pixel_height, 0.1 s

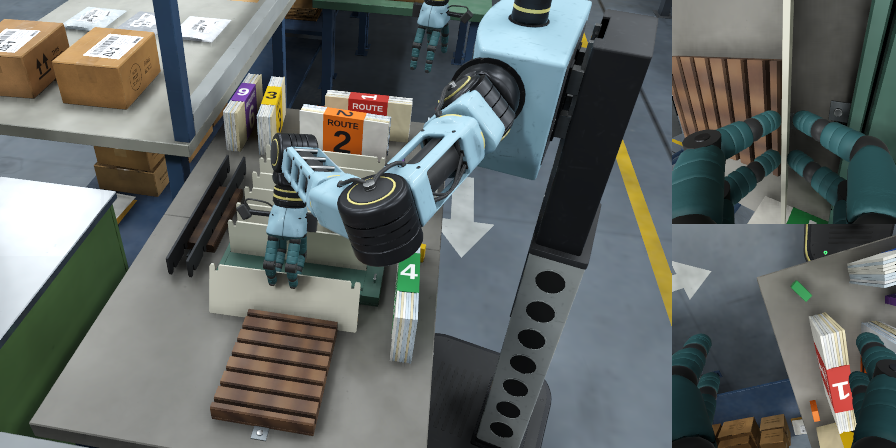R 247 629 1465, 0 100 0, -42 0 -91, 112, tips 19 -66 131, 19 66 131, -19 66 131, -19 -66 131. L -72 752 787, -7 91 -42, 16 42 89, 8, tips 19 15 129, 19 -10 128, -19 -10 128, -19 11 128. Base. Camera 811, 2 62 78, 100 -2 0

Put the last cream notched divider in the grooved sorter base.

R428055182i500500500m500500500 L283277058501500500492t500490497i500514493m500515494r500486493 B500500500
